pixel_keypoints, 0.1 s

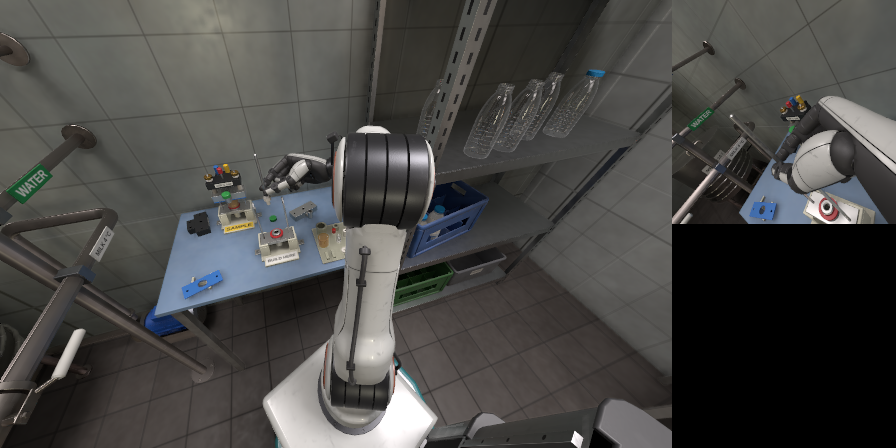R -204 -105 667, -77 63 -15, -57 -56 60, 0, tips 21 56 176, 23 81 178, 9 64 89, -14 61 79, -31 59 72. Base. Camera 1461, 0 -71 -70

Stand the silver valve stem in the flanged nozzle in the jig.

R464419517434456514431450522t502509497i501492498m500500500r500500500l501500500 B500500500
